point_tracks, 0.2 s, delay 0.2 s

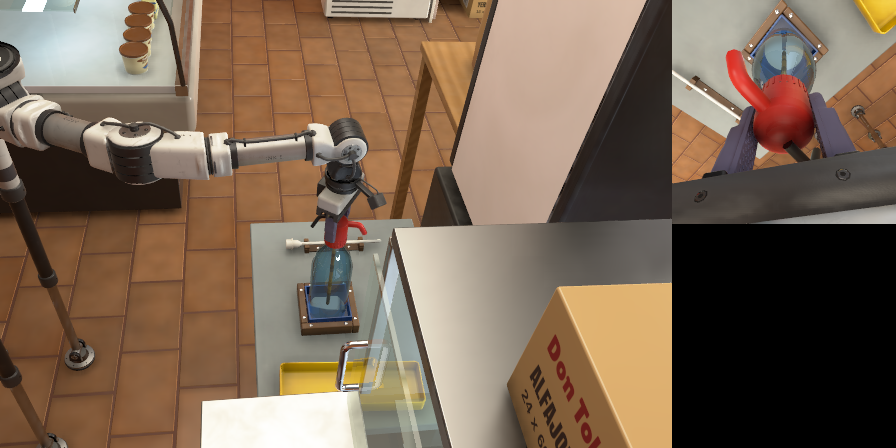R 1 8 1288, -8 70 71, -46 60 -65, 45. Camera 1196, 8 -70 -71
0: (340.9, 183.2, 1.203)
1: (342.7, 217.6, 1.309)
2: (328.2, 237.0, 1.267)

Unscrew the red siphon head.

0: (341.0, 183.2, 1.203)
1: (340.2, 213.4, 1.317)
2: (330.7, 241.5, 1.259)
